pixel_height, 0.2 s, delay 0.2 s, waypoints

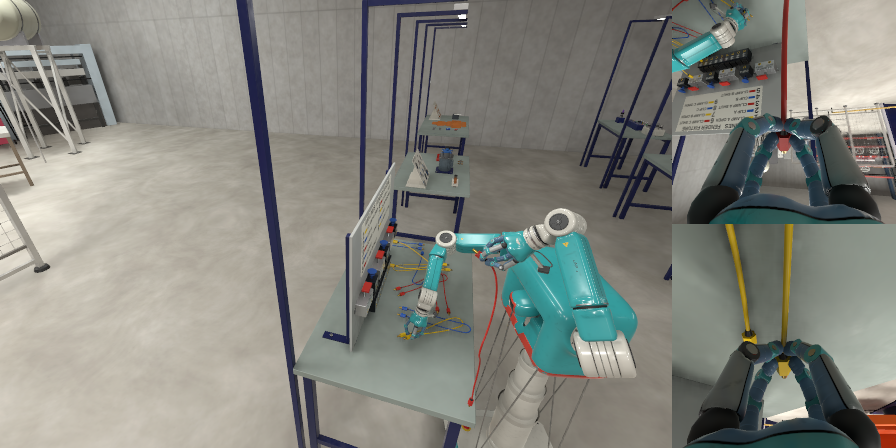R 326 1180 1077, -23 97 -10, -36 -18 -92, 12, tips 0 -10 123, 7 0 124, 0 16 123, -18 0 123. L 418 548 770, -57 73 38, 4 48 -87, 12, tips 0 9 121, 9 0 122, 0 -17 123, -17 0 123. Base. Camera 1230, -1 48 88, 100 2 0

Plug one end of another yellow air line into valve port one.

R411333054501501500488t500523484i468500473m500470479r532500478 L487259681500500500488t500482487i472500477m500531478r531500478 B500500500
